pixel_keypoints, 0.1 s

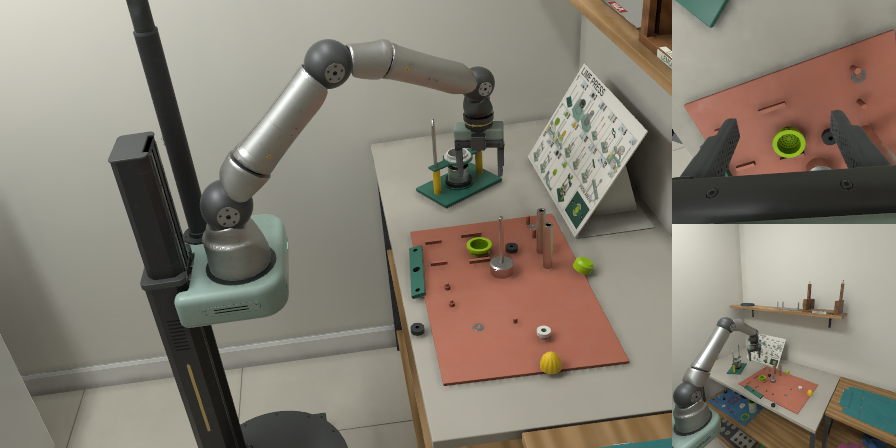R 346 -128 1817, 13 83 54, 97 1 -25, 81. Base. Camera 1086, -13 -83 -54

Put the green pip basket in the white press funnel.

R640389483620455484664456483
